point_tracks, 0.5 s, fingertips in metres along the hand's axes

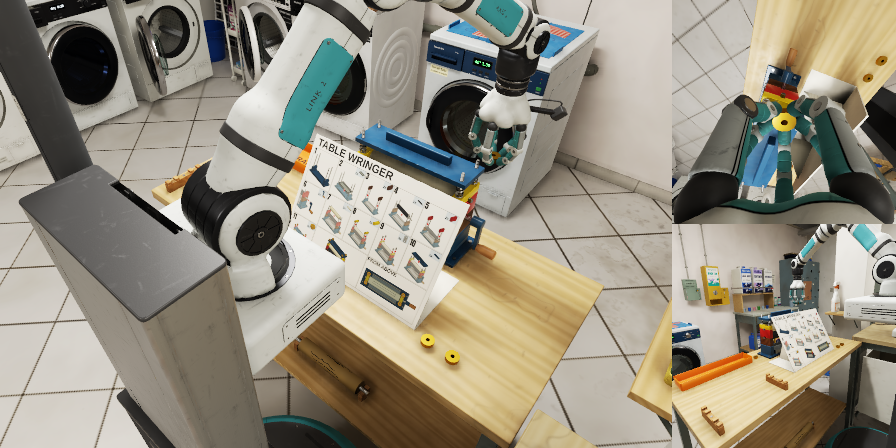R 338 -148 1022, 1 75 67, -97 17 -17, 22, tips 0 -18 146, 18 -5 146, 12 15 146, -11 16 146, -18 -7 146. Base. Camera 879, -1 -75 -67
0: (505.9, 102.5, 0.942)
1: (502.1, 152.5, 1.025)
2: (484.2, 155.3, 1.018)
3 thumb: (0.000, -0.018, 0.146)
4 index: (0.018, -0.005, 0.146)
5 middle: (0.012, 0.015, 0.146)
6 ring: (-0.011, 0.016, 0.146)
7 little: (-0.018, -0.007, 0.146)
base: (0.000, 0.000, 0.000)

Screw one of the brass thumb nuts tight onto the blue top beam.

0: (490.7, 99.0, 0.990)
1: (483.9, 146.5, 1.075)
2: (474.7, 150.0, 1.065)
3 thumb: (0.000, 0.002, 0.134)
4 index: (-0.010, 0.002, 0.128)
5 middle: (-0.008, -0.007, 0.127)
6 ring: (0.006, -0.009, 0.126)
7 little: (0.008, 0.006, 0.127)
